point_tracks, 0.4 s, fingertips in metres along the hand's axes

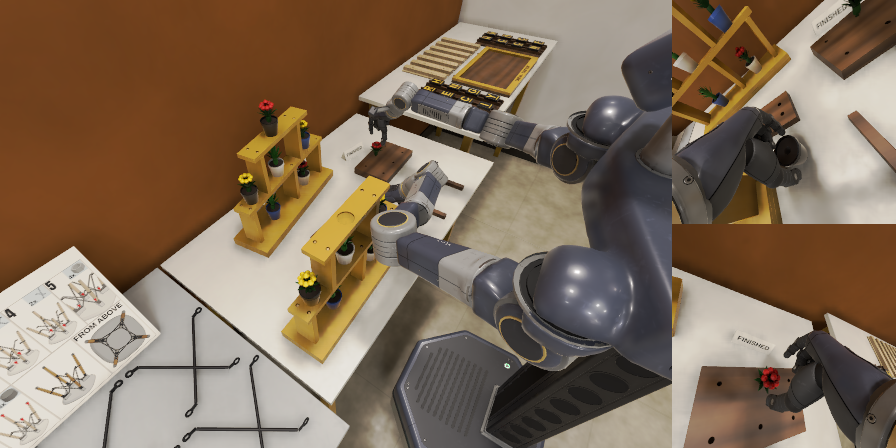R 156 -331 1273, 2 67 74, -46 -66 60, 45, tips 15 6 125, 15 87 126, 7 44 74, -10 40 66, -22 39 59. L 171 -41 1106, 2 67 74, 84 39 -37, 40, tips 15 -8 125, 15 -83 125, 6 -44 74, -10 -40 66, -21 -39 59. Base. Camera 846, -2 -67 -74
0: (378.7, 106.1, 1.184)
1: (380.8, 139.8, 1.254)
2: (371.7, 131.3, 1.293)
3 thumb: (0.015, 0.006, 0.125)
4 index: (0.015, 0.087, 0.126)
5 middle: (0.007, 0.044, 0.074)
6 ring: (-0.010, 0.040, 0.066)
7 little: (-0.022, 0.039, 0.059)
10: (391.0, 182.8, 1.017)
11: (395.4, 213.9, 1.095)
12: (379.0, 207.0, 1.118)
13 thumb: (0.015, -0.008, 0.125)
14 index: (0.015, -0.083, 0.125)
15 middle: (0.006, -0.044, 0.074)
16 ring: (-0.010, -0.040, 0.066)
17 little: (-0.021, -0.039, 0.059)
base: (0.000, 0.000, 0.000)

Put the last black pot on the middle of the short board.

4 index: (0.015, 0.088, 0.126)
7 little: (-0.021, 0.039, 0.059)
10: (390.7, 184.8, 1.023)
11: (393.9, 215.1, 1.103)
12: (379.9, 209.1, 1.122)
13 thumb: (0.015, -0.014, 0.125)
14 index: (0.016, -0.075, 0.125)
16 ring: (-0.010, -0.040, 0.065)
